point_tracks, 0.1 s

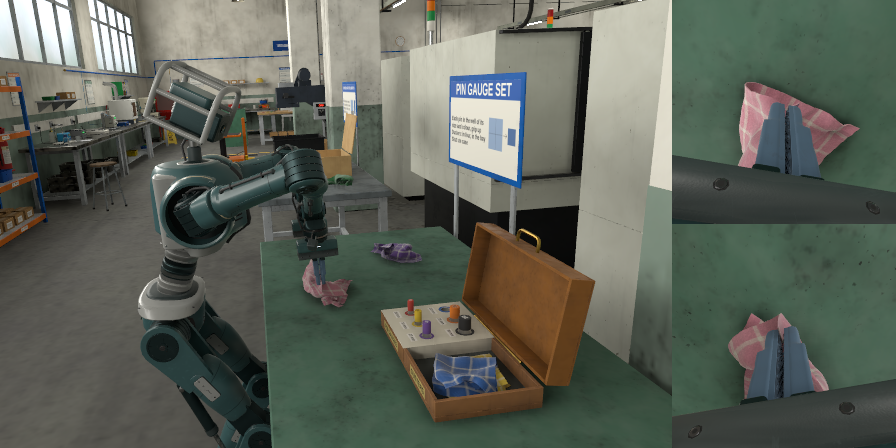R -44 159 1498, 10 96 26, -98 13 -13, 3. L -75 101 1715, 10 96 28, 98 -13 12, 2. Base. Camera 634, -5 -96 -26
0: (315.2, 238.7, 1.466)
1: (323.6, 278.2, 1.499)
2: (315.6, 279.4, 1.496)
10: (307.8, 218.6, 1.682)
11: (315.2, 253.4, 1.716)
12: (308.6, 254.4, 1.714)
base: (0.000, 0.000, 0.000)

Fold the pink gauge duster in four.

0: (309.6, 244.5, 1.467)
1: (317.8, 283.9, 1.500)
2: (310.7, 285.0, 1.497)
10: (303.1, 223.5, 1.684)
11: (310.2, 258.3, 1.718)
12: (304.1, 259.1, 1.716)
